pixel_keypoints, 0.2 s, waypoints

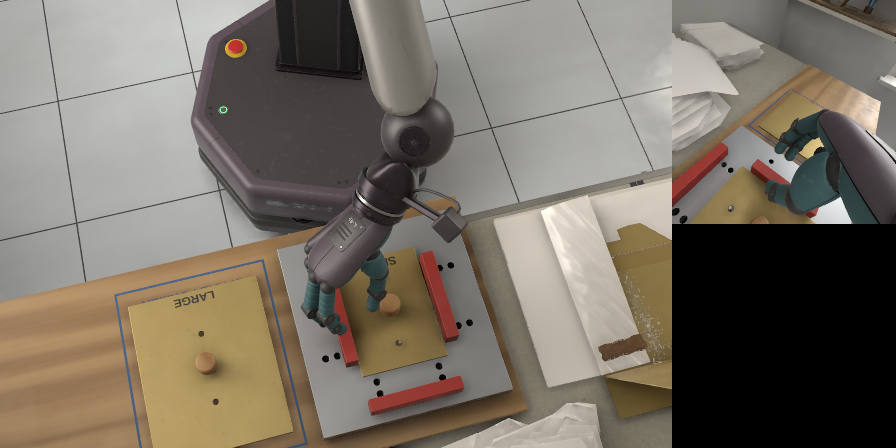R 21 102 1017, 14 68 72, -87 43 -24, 32, tips 15 24 124, 24 70 125, 6 70 125, -10 40 66, -22 39 60. Camera 1094, 0 -39 -92

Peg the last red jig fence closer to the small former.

R513586480551642491530691486t500500500i500500500m500500500r500500500l501500499
